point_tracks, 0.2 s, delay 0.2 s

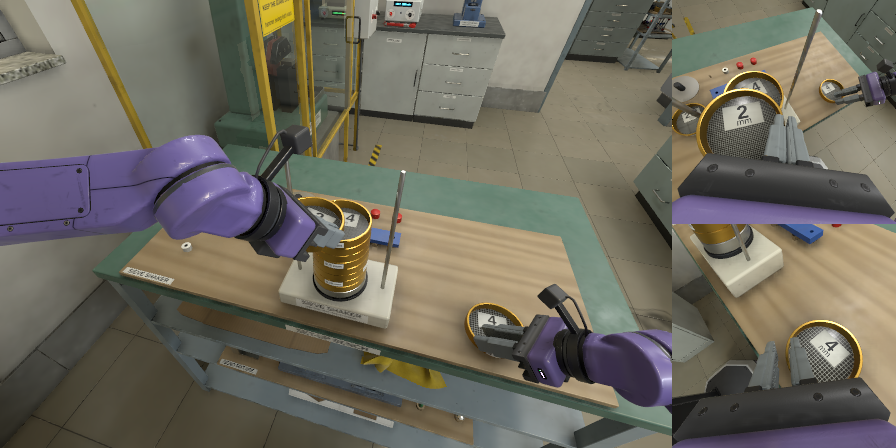R 269 202 541, -49 16 86, 72 -48 50, 20. L -8 16 436, 56 23 80, 59 56 -58, 5. Base. Camera 1434, 0 -72 -69
0: (563.2, 350.6, 0.439)
1: (481.2, 344.7, 0.531)
2: (491.7, 329.7, 0.551)
10: (267.2, 212.8, 0.341)
11: (334.2, 239.1, 0.429)
12: (324.2, 229.0, 0.444)
base: (0.000, 0.000, 0.000)

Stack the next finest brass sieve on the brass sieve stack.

0: (563.0, 350.3, 0.439)
1: (481.1, 344.4, 0.532)
2: (491.5, 329.5, 0.552)
10: (310.5, 194.9, 0.377)
11: (364.7, 222.3, 0.465)
12: (356.6, 214.8, 0.477)
